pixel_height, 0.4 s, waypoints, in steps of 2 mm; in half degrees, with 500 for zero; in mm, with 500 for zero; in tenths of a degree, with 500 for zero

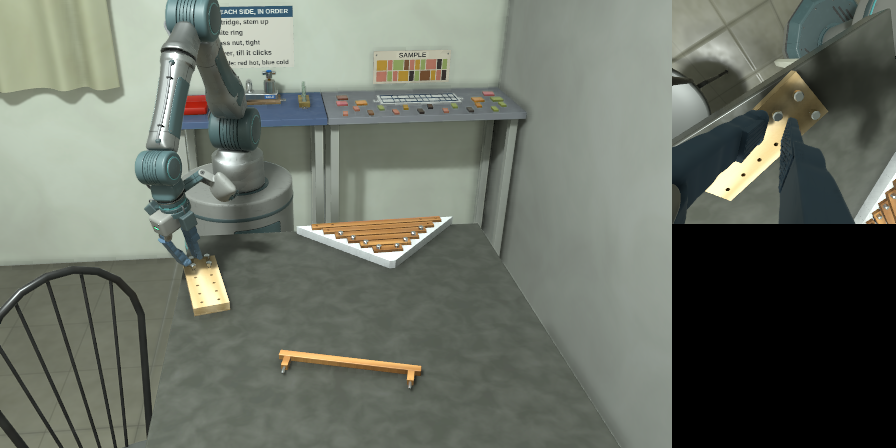R -335 768 1310, 17 97 18, 64 -25 73, 19. Base. Camera 1584, 0 46 89, 100 0 0

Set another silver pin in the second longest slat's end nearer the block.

R196265392500500500500 B500500500
